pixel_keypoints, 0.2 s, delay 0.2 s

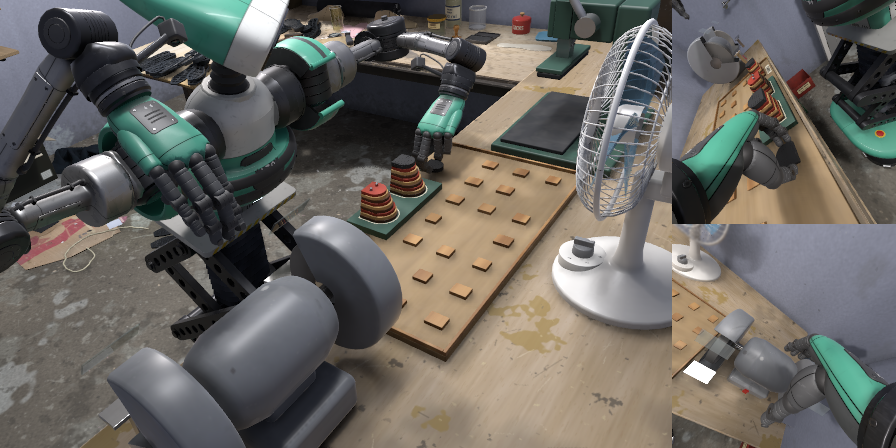R -158 -17 666, 10 82 57, 78 29 -55, 96, tips 15 -12 123, 21 106 124, 4 106 125, -13 107 122, -28 104 102. L 200 -131 1205, 9 82 56, 62 -48 61, 35, tips 15 -20 124, 23 -69 125, 6 -71 124, -10 -40 64, -22 -39 58. Base. Camera 637, -11 -82 -57

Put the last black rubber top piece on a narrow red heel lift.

R336333500 L588283450593363450583376456t500496499i500503499m500502500r500500498l501499498 B500500500
